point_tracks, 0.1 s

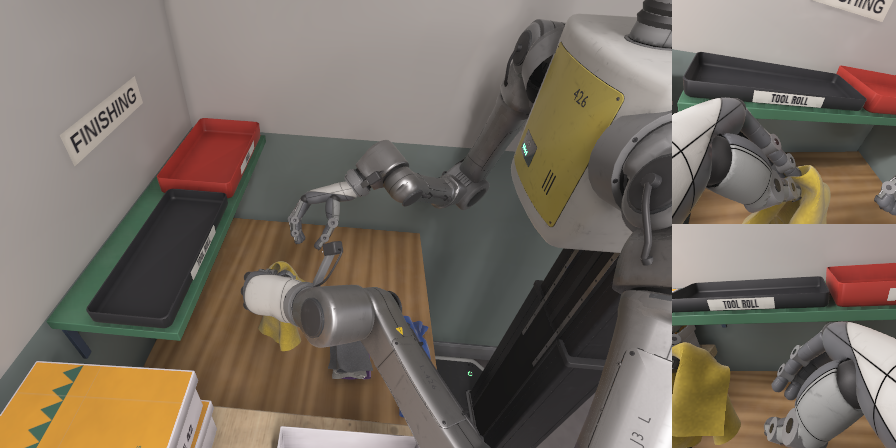R -58 35 830, -28 96 7, -95 -28 13, 27, tips 15 29 134, 25 71 135, 7 72 135, -11 72 132. L -111 100 709, -1 1 100, 100 4 1, 0, tips 17 -40 136, 24 -55 136, 7 -56 137, -11 -51 132. Base. Camera 885, 4 -75 -66
0: (323.2, 185.5, 0.822)
1: (318.1, 242.2, 0.827)
2: (297.9, 236.0, 0.833)
3: (0.015, 0.029, 0.134)
4: (0.025, 0.071, 0.135)
5: (0.007, 0.072, 0.135)
6: (-0.011, 0.072, 0.132)
10: (263.2, 287.8, 0.589)
11: (280.2, 277.4, 0.709)
12: (269.3, 277.0, 0.709)
13: (0.017, -0.040, 0.136)
14: (0.024, -0.055, 0.136)
15: (0.007, -0.056, 0.137)
16: (-0.011, -0.051, 0.132)
base: (0.000, 0.000, 0.000)

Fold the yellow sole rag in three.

0: (324.7, 190.4, 0.842)
1: (320.4, 246.1, 0.834)
2: (300.4, 240.5, 0.843)
5: (0.006, 0.073, 0.135)
6: (-0.011, 0.072, 0.131)
10: (263.1, 287.7, 0.589)
11: (280.1, 277.3, 0.709)
12: (269.3, 276.9, 0.709)
13: (0.020, -0.064, 0.127)
14: (0.022, -0.041, 0.130)
15: (0.006, -0.047, 0.132)
16: (-0.011, -0.052, 0.132)
